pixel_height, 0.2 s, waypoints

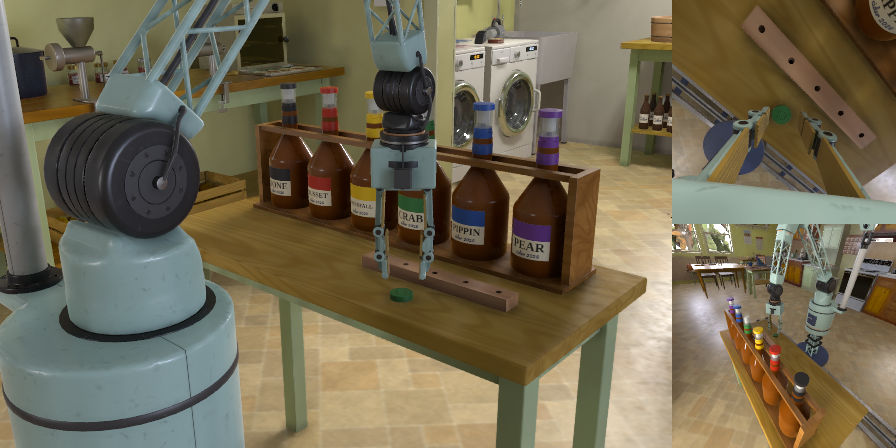R 118 518 1297, 0 100 0, 99 0 -13, 58. Camera 586, -1 32 95, 100 3 0

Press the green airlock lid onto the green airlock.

R401272053500499500500
